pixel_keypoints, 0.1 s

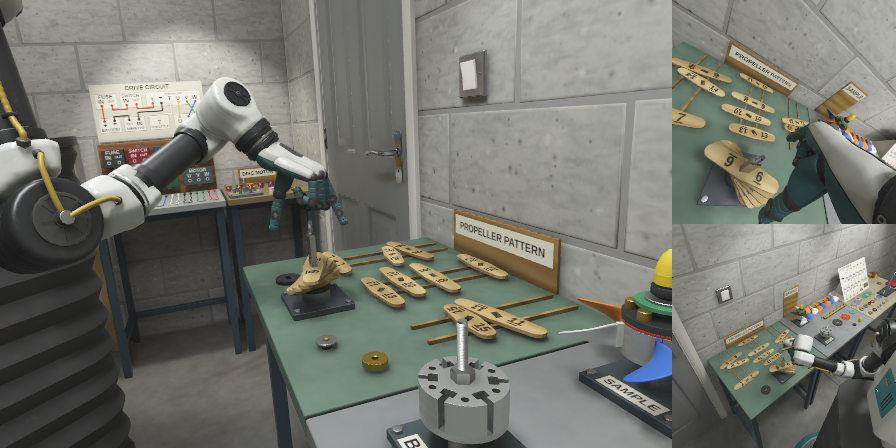R -46 -4 745, 10 97 23, 100 -9 -4, 71, tips 15 -12 123, 16 105 124, 6 44 75, -10 40 66, -21 40 59. Base. Camera 322, -7 -97 -22

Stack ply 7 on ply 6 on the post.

R468392527456500526496493528t500516499i499487501m500500500r500500500l500500499 B500500500
